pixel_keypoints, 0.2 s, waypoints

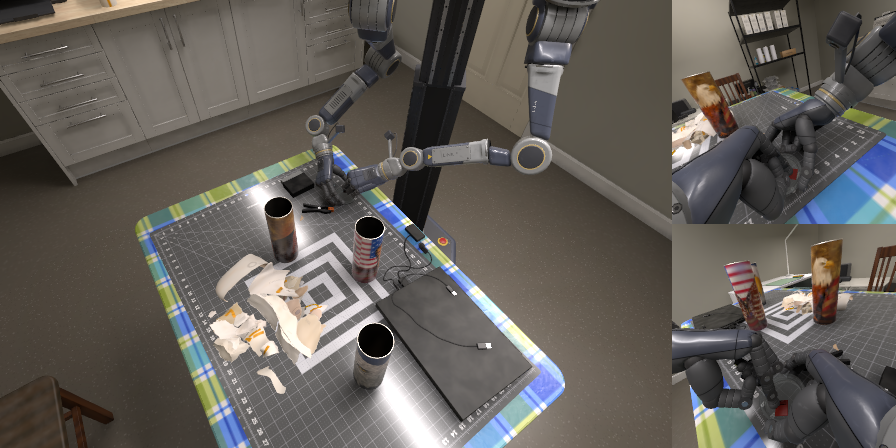R 30 -100 1227, 64 69 33, -45 69 -57, 66, tips 14 7 124, 25 89 125, 6 88 125, -10 41 61, -21 40 55. L 44 -122 1221, -35 32 88, 91 -12 40, 0, tips 21 -44 80, 17 -47 124, 6 -44 74, -10 -40 66, -22 -39 59. Camera 909, 0 -63 -77

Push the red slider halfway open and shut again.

R484413500513443497503464504t500507500i499495500m500497500r500501498l500501498 L526422512513444511508445511t500500501i500500500m500500500r500500501l500500500
